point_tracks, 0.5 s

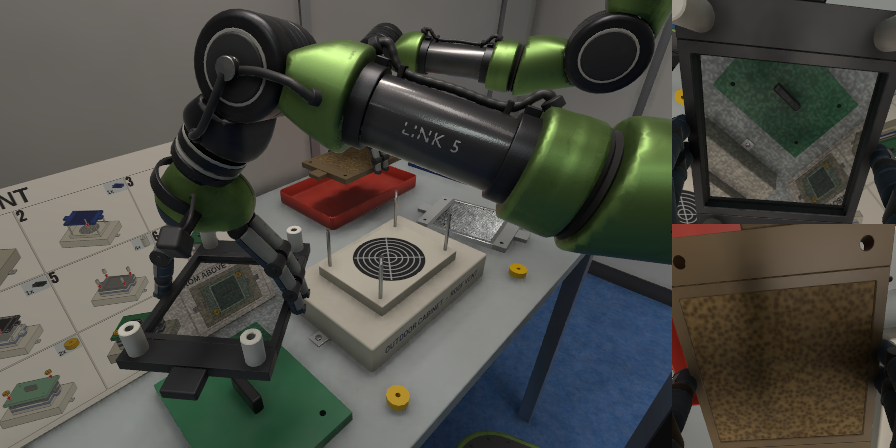R 43 -147 866, 5 85 53, 68 36 -64, 126, tips 0 -78 144, 12 75 145, -12 75 145. L -115 72 418, 4 85 53, -99 -3 13, 126, tips 0 76 144, 12 -77 145, -12 -77 145. Base. Camera 467, -4 -85 -53
0: (353.0, 101.6, 0.803)
1: (332.4, 148.8, 0.913)
2: (379.3, 165.1, 0.819)
3: (0.000, -0.078, 0.144)
4: (0.012, 0.075, 0.145)
5: (-0.012, 0.075, 0.145)
10: (202.9, 190.3, 0.355)
11: (163.8, 287.2, 0.428)
12: (294.5, 294.0, 0.409)
13: (0.000, 0.076, 0.144)
14: (0.012, -0.077, 0.145)
15: (-0.012, -0.077, 0.145)
base: (0.000, 0.000, 0.000)

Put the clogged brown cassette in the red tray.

0: (348.3, 137.4, 0.924)
1: (331.0, 175.2, 1.032)
2: (370.2, 191.9, 0.942)
3: (0.000, -0.046, 0.152)
4: (0.012, 0.049, 0.151)
5: (-0.012, 0.047, 0.152)
10: (202.9, 189.7, 0.355)
11: (165.7, 286.8, 0.427)
12: (292.5, 293.4, 0.409)
13: (0.000, 0.045, 0.152)
14: (0.012, -0.053, 0.152)
15: (-0.012, -0.052, 0.152)
